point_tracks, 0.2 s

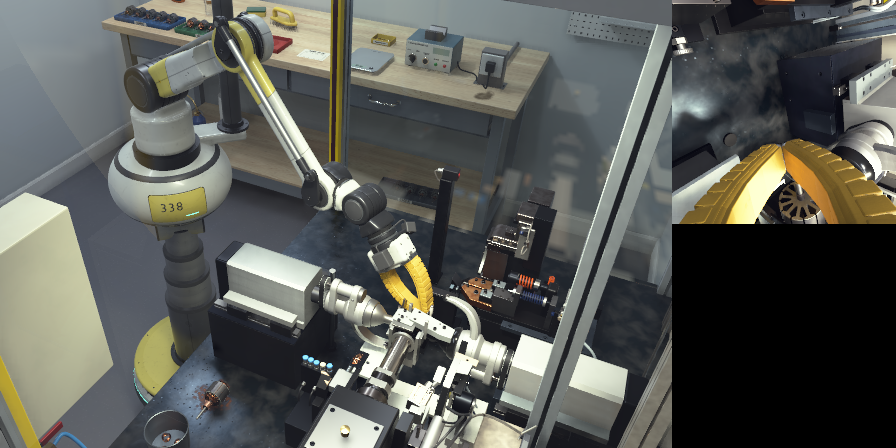R 186 184 1318, 49 87 6, 68 -33 -65, 0. Camera 1145, 2 -80 -60
0: (396.0, 261.3, 1.310)
1: (419.9, 312.1, 1.324)
2: (427.3, 309.8, 1.311)

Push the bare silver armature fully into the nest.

0: (395.6, 262.1, 1.308)
1: (419.5, 313.0, 1.322)
2: (427.0, 310.6, 1.309)
